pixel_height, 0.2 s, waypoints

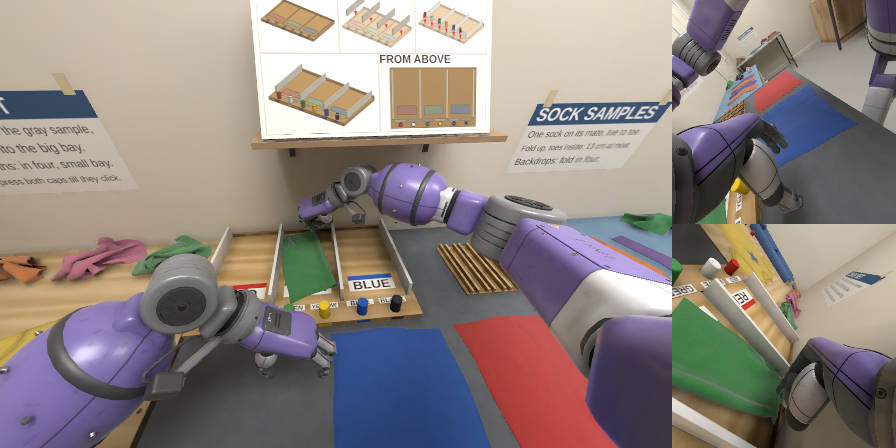R -67 393 520, -9 92 38, -100 -8 -4, 0, tips 21 44 80, 17 48 125, 6 43 74, -10 40 66. L -64 402 155, 0 100 0, -99 0 -10, 66, tips 15 -6 124, 23 -87 125, 6 -87 126, -10 -40 66. Base. Head -28 36. Camera 495, 0 59 81, 100 0 0

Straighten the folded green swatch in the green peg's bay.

R313227103500491497500t500500501i500501500m501500500r500500500 L296368092500500500499t500500500i500500500m500500500r500500500
